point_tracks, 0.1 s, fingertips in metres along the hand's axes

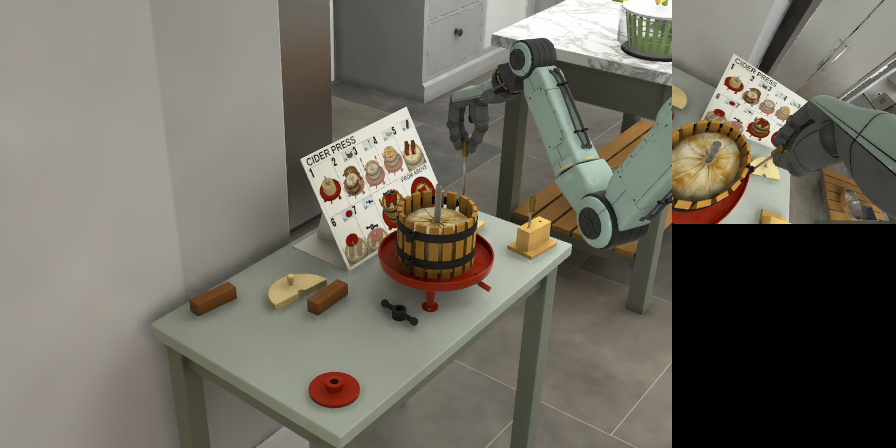R 276 -171 1856, -2 83 55, -60 -45 66, 5, tips 20 43 148, 31 68 150, 8 65 149, -13 51 70. Base. Camera 1072, -2 -87 -49
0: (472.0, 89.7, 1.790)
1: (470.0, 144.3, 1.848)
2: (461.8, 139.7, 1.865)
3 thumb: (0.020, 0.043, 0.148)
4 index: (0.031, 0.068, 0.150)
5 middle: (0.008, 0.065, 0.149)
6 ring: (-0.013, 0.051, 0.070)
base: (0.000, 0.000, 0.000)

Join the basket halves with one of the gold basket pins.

0: (471.9, 93.2, 1.793)
1: (469.0, 147.2, 1.853)
2: (462.5, 143.4, 1.866)
3 thumb: (0.021, 0.049, 0.146)
4 index: (0.030, 0.062, 0.148)
5 middle: (0.008, 0.064, 0.149)
